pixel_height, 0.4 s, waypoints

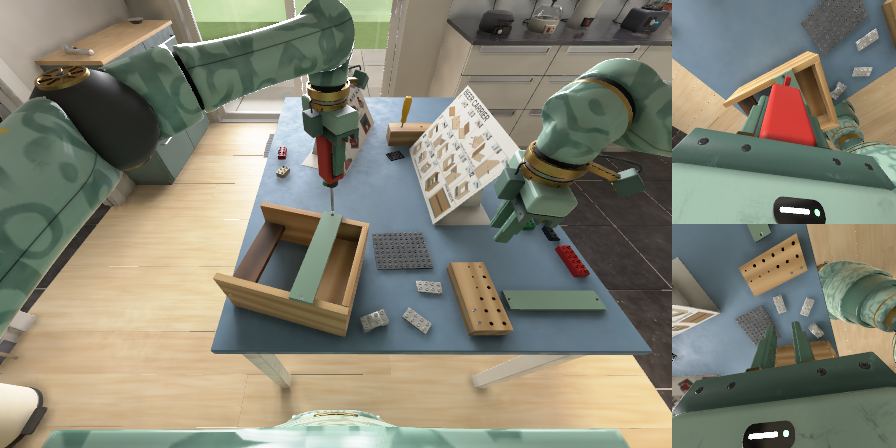R 285 339 274, 0 100 0, -19 0 -98, 22. L -11 313 428, 1 100 1, 58 0 -82, 42. Base. Head 0 50. Camera 632, 0 77 64, 100 0 0

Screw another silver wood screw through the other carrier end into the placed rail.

R500227293500500500500 L330166307499501500490 B500500500
